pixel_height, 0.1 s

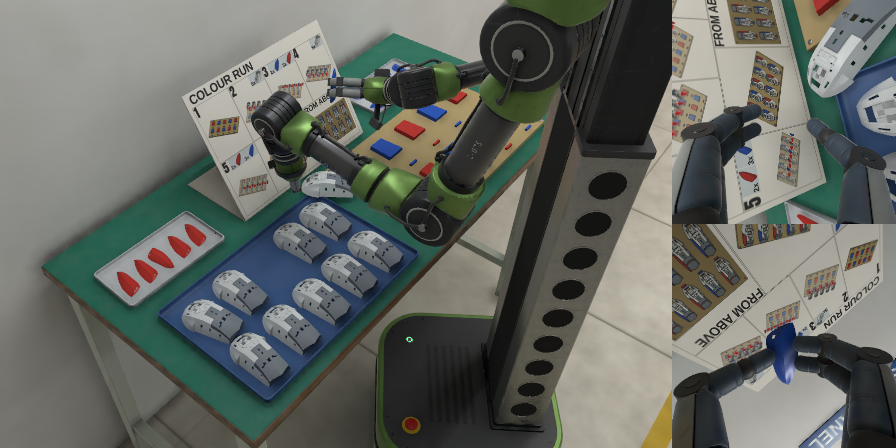R -8 857 1291, -90 22 37, -42 -59 -69, 17, tips 0 -17 128, 12 17 130, -12 17 131. L -106 950 1140, -9 71 70, 31 69 -65, 50, tips 0 34 145, 12 -32 146, -12 -33 146. Base. Camera 1050, 0 70 71, 100 0 0

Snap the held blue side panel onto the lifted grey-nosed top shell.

R335088195501500501497t500501500i500499500m500499500 L288164099500491496514t500509500i500491500m500491500 B500500500
